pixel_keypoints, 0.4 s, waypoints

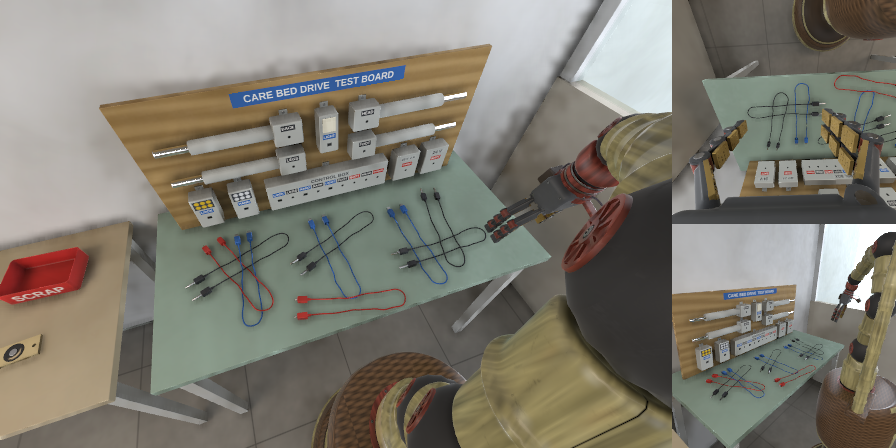R 410 4 674, -6 43 90, -95 25 -19, 115. Base. Head -19 52. Camera 1643, 0 -62 -79

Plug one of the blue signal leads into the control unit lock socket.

R644466572633496554604508570 B500500500 E500500
